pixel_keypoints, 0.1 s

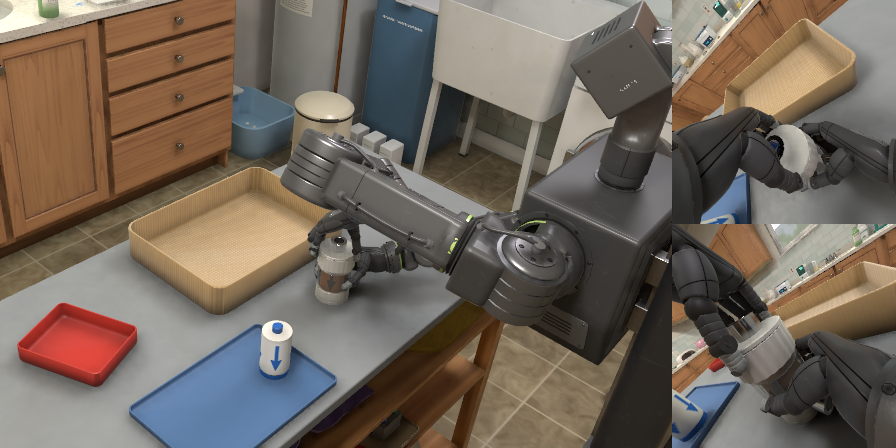R -6 104 1542, -65 59 -49, -76 -44 48, 57, tips 13 5 104, 18 74 105, 4 75 105, -10 76 102, -23 73 92. L 6 53 1514, 3 86 52, 89 21 -41, 66, tips 12 -3 105, 18 -81 106, 3 -81 105, -11 -76 102, -23 -76 91. Base. Camera 1800, 11 -82 -56

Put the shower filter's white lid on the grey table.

R534523500508589502484567498t503538492i499482499m500490499r500495500l500498500 L500463496520535516485543487t503462494i499525500m501514499r501505500l500499499 B500500500
